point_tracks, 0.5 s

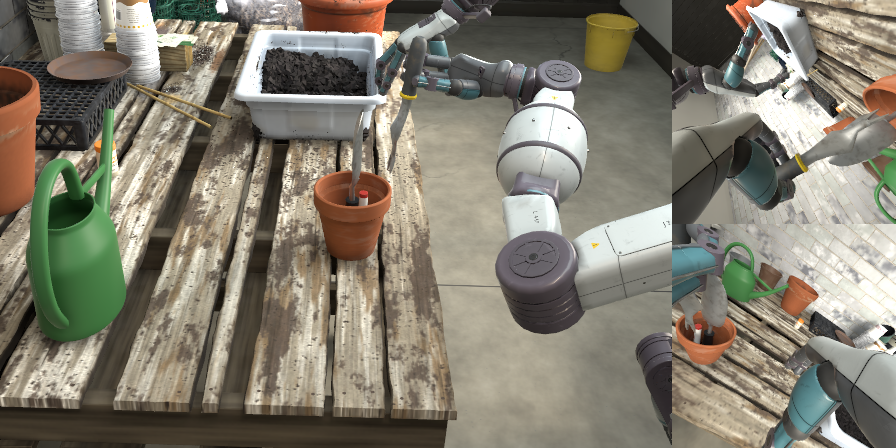R 174 -296 1693, -2 85 52, -100 -3 1, 119, tips 21 -14 152, 30 130 154, 6 130 155. L 147 -271 1436, -93 4 -35, 33 50 -80, 24, tips 22 -36 153, 29 -80 154, 6 -81 154. Camera 888, 2 -85 -52
0: (419.2, 32.4, 1.630)
1: (447.0, 87.4, 1.693)
2: (382.9, 85.7, 1.694)
3: (0.021, -0.014, 0.152)
4: (0.030, 0.130, 0.154)
5: (0.006, 0.130, 0.155)
10: (471.7, 77.5, 1.479)
11: (419.8, 80.2, 1.419)
12: (410.0, 71.9, 1.454)
13: (0.022, -0.036, 0.153)
14: (0.029, -0.080, 0.154)
15: (0.006, -0.081, 0.154)

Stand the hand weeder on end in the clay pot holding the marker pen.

0: (419.3, 32.4, 1.630)
1: (447.1, 87.5, 1.693)
2: (383.0, 85.7, 1.694)
10: (469.5, 82.4, 1.496)
11: (416.9, 79.9, 1.439)
12: (410.6, 74.4, 1.463)
13: (0.021, -0.051, 0.149)
14: (0.030, -0.072, 0.152)
15: (0.006, -0.075, 0.152)
